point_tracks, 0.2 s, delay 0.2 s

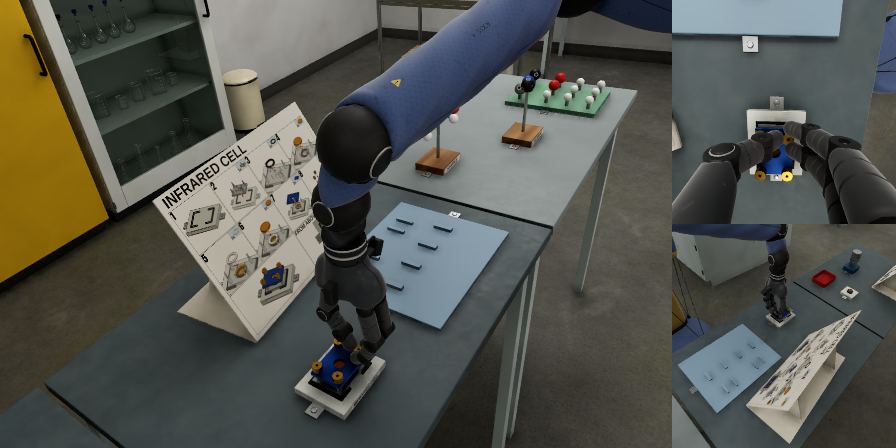R 31 187 834, 9 82 57, 79 29 -55, 0, tips 0 -12 177, 15 9 178, -15 12 179. Camera 684, -10 -82 -57
0: (348.7, 284.5, 0.766)
1: (349.6, 339.7, 0.840)
2: (359.9, 344.9, 0.829)
3: (0.000, -0.012, 0.177)
4: (0.015, 0.009, 0.178)
5: (-0.015, 0.012, 0.179)

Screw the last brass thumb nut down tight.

0: (350.9, 283.3, 0.768)
1: (355.8, 336.2, 0.845)
2: (357.5, 345.7, 0.828)
3: (0.000, -0.007, 0.175)
4: (0.015, 0.007, 0.177)
5: (-0.015, 0.006, 0.177)
